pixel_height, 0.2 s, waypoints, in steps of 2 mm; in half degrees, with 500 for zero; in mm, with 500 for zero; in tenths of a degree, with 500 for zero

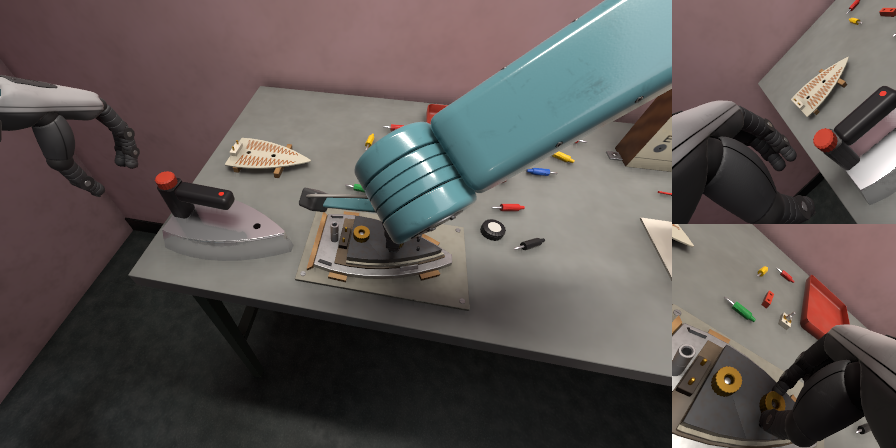R 87 357 271, 1 100 0, 41 0 91, 7, tips 15 31 124, 17 62 125, 7 44 66. L -286 268 305, 0 100 0, -25 0 -97, 38, tips 15 -20 125, 24 -73 126, 7 -74 126. Base. Camera 1205, 0 77 63, 100 0 0

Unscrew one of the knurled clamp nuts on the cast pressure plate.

R396234424499448500493t502521493i501481493m500500498 L109170469t500500500i500500500m501500500 B500500500
